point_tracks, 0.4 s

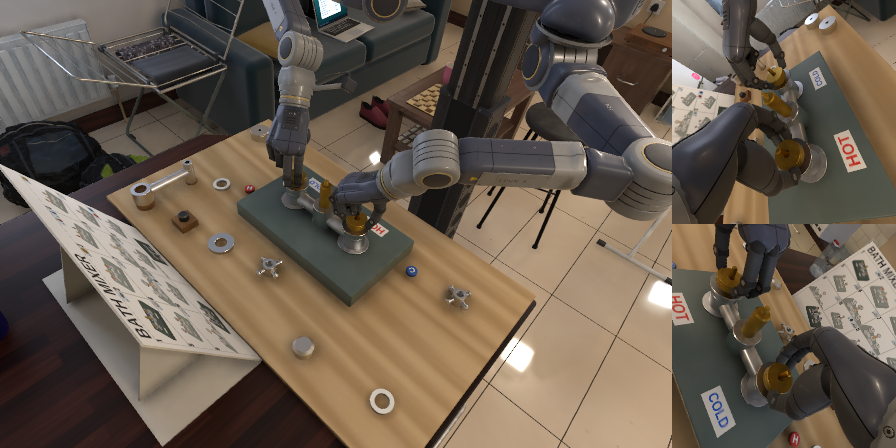R -83 -105 891, -7 69 72, -13 71 -69, 35, tips 16 22 124, 24 72 125, 6 72 125, -10 42 56, -22 42 51. L 41 -12 817, -8 68 73, 84 44 -32, 35, tips 15 -22 124, 24 -72 125, 6 -72 125, -10 -42 57, -22 -42 52. Base. Camera 713, 7 -68 -73
0: (295.6, 123.6, 0.805)
1: (297.8, 164.9, 0.910)
2: (292.7, 181.4, 0.872)
3: (0.016, 0.022, 0.124)
4: (0.024, 0.072, 0.125)
5: (0.006, 0.072, 0.125)
6: (-0.010, 0.042, 0.056)
7: (-0.022, 0.042, 0.051)
10: (364.9, 168.4, 0.730)
11: (368.9, 223.1, 0.809)
12: (344.3, 210.5, 0.826)
13: (0.015, -0.022, 0.124)
14: (0.024, -0.072, 0.125)
15: (0.006, -0.072, 0.125)
16: (-0.010, -0.042, 0.057)
17: (-0.022, -0.042, 0.052)
base: (0.000, 0.000, 0.000)

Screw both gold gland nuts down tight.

0: (295.6, 124.4, 0.804)
1: (302.3, 169.9, 0.901)
2: (287.2, 177.3, 0.881)
3: (0.015, 0.030, 0.123)
4: (0.024, 0.068, 0.124)
5: (0.006, 0.068, 0.124)
6: (-0.010, 0.043, 0.056)
7: (-0.021, 0.042, 0.051)
10: (364.3, 168.0, 0.732)
11: (359.7, 223.8, 0.806)
12: (352.9, 209.0, 0.832)
13: (0.016, -0.032, 0.122)
14: (0.023, -0.069, 0.124)
15: (0.006, -0.068, 0.123)
16: (-0.011, -0.042, 0.056)
17: (-0.021, -0.041, 0.052)
